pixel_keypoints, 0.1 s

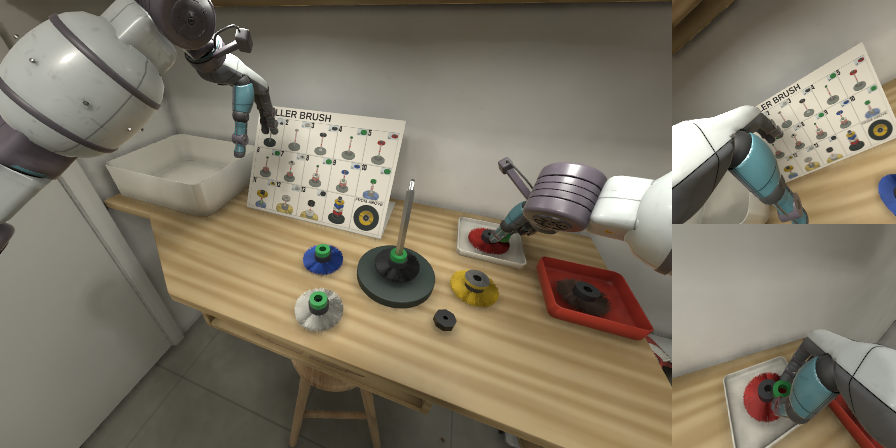R 402 23 648, -17 49 86, 92 -24 32, 15, tips 22 32 153, 23 79 155, 9 55 81. L -175 -191 601, 0 80 60, -25 58 -77, 119, tips 22 14 152, 30 -130 154, 6 -130 154. Camera 1250, 0 -80 -60

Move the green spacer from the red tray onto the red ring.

R709474500664516504671512497t500506499i501493498m500500500 L409277499
